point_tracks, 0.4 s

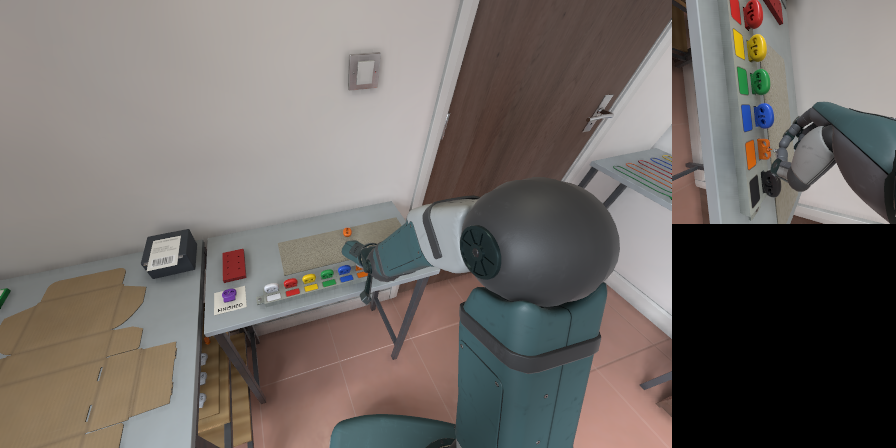R 75 105 798, 32 33 88, -74 -49 46, 0, tips 18 36 106, 20 52 108, 7 44 67. Base. Head 7 44. Camera 683, 0 -72 -69
0: (349.5, 248.9, 0.692)
1: (363.8, 261.4, 0.794)
2: (358.4, 257.5, 0.803)
3: (0.018, 0.036, 0.106)
4: (0.020, 0.052, 0.108)
5: (0.007, 0.044, 0.067)
base: (0.000, 0.000, 0.000)
head: (0.124, 0.767)

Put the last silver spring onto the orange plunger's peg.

0: (349.3, 249.1, 0.695)
1: (363.6, 261.5, 0.797)
2: (358.2, 257.6, 0.806)
3: (0.018, 0.039, 0.105)
4: (0.020, 0.049, 0.106)
